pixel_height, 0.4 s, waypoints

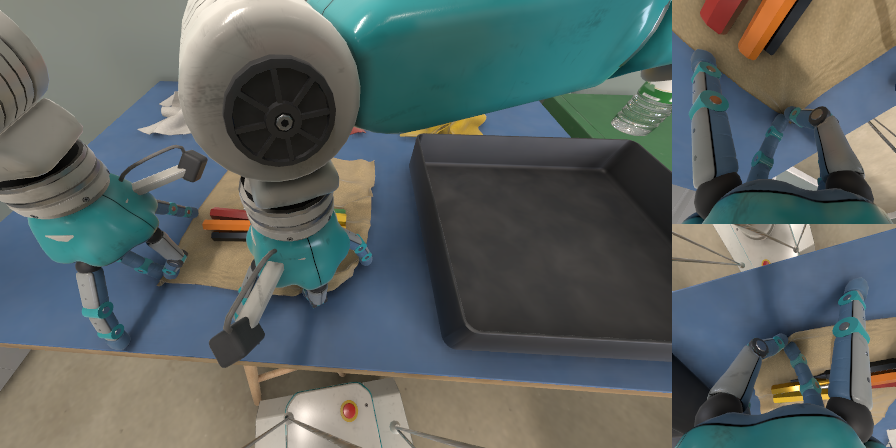R -32 264 121, 0 100 -1, -47 1 88, 0, tips 0 -3 124, 81 0 120, 0 9 124, -75 0 122. L -203 264 141, 1 100 0, 100 -1 -10, 0, tips 0 10 123, 85 0 117, 0 -3 124, -76 0 121. Base. Head -9 52. Camera 278, 0 78 62, 100 0 0

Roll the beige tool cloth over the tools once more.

R306274033500500500500t500516489i505500497m500476485r500500500 L157266019500500500500t500486492i501500500m500521485r500500500 B500500500
